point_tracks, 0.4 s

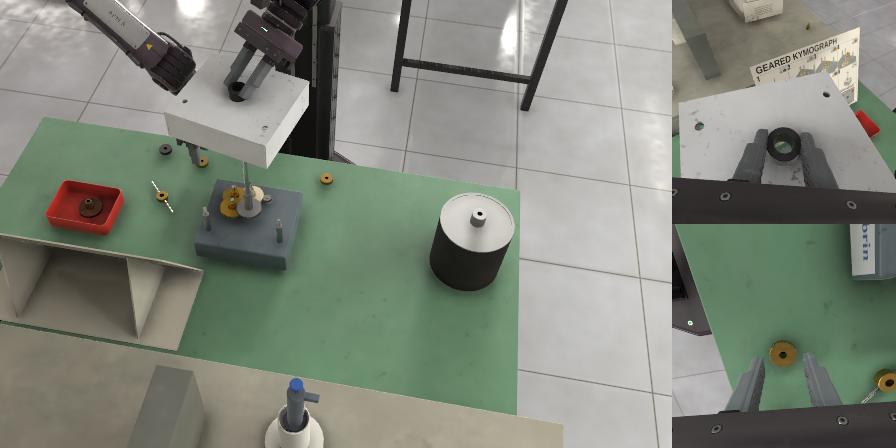R -321 -169 1635, -4 60 80, -26 76 -59, 38. L -170 -241 1214, -56 81 17, -71 -58 40, 31. Base. Camera 2025, 4 -60 -80
0: (192.7, 114.6, 1.539)
1: (203.7, 142.9, 1.652)
2: (194.4, 160.2, 1.618)
10: (275.3, 26.7, 1.193)
11: (228.3, 78.1, 1.224)
12: (247.3, 92.7, 1.204)
base: (0.000, 0.000, 0.000)

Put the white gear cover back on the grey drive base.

0: (192.7, 114.5, 1.539)
1: (203.6, 142.9, 1.652)
2: (194.4, 160.2, 1.618)
10: (273.6, 28.8, 1.201)
11: (234.6, 86.1, 1.223)
12: (242.6, 91.4, 1.216)
